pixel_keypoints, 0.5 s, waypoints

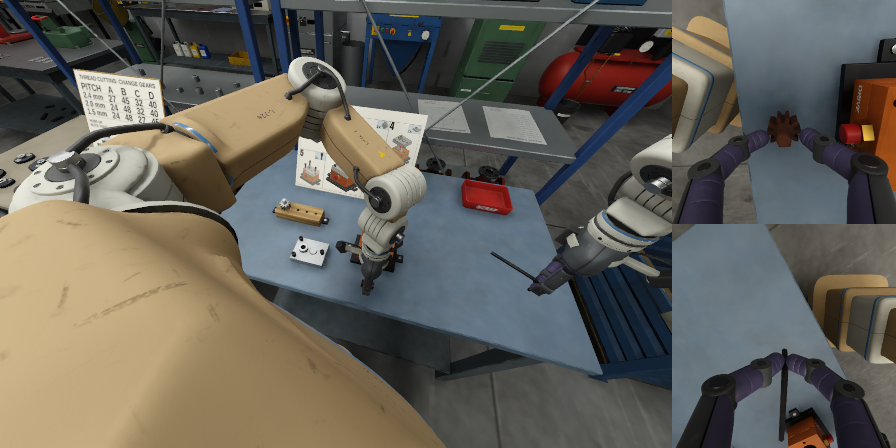R 389 113 428, 0 65 76, -75 50 -43, 0, tips 0 -7 146, 0 8 145. L 84 146 583, 1 62 78, 27 -76 60, 28, tips 0 23 146, 0 -22 147. Base. Head 46 51. Camera 599, 0 -62 -78

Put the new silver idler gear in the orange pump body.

R755533500703582500699591500t500524486i500464475 L539531434534560442530581448t500500500i500500500
